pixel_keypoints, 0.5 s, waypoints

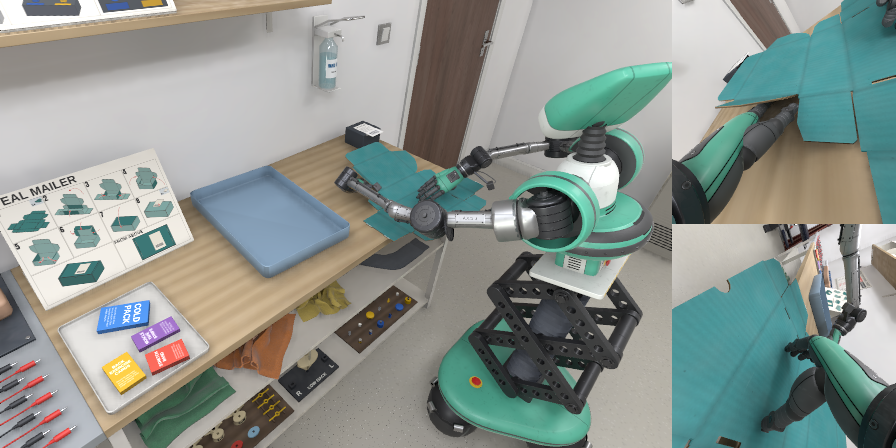R 362 -98 1558, -41 45 79, -74 34 -58, 96, tips 13 -15 121, 21 106 124, 4 107 126, -13 107 122, -28 104 102. L 76 -78 1562, -1 70 71, -29 68 -67, 49, tips 69 -88 87, 34 -146 94, 5 -157 98, -23 -147 95, -49 -123 83. Base. Camera 1643, 5 -79 -61

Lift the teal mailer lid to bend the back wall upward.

R614439507603457505587472510t505506502i506484504m500500500 L521430501516478499521458503t500501500i501499498m500500500r499499498l500500498 B500500500
